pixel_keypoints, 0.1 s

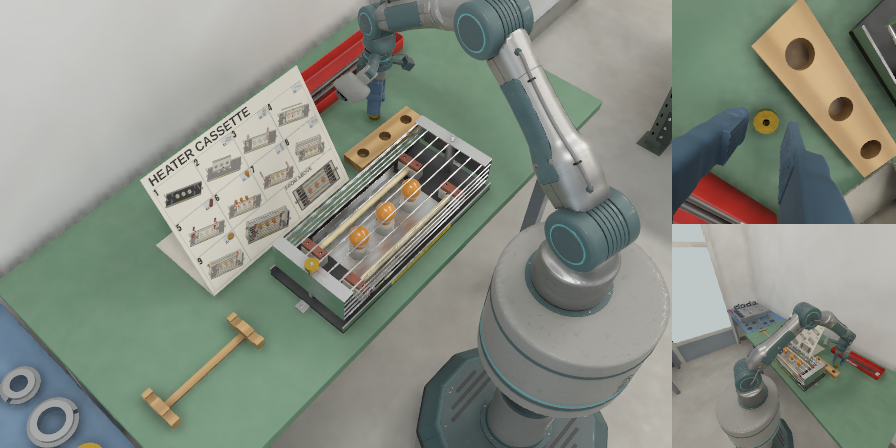R 93 -278 1788, -1 67 74, -22 72 -65, 36. Base. Camera 1347, -2 -58 -82

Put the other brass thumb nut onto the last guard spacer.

R539267500 B500500500
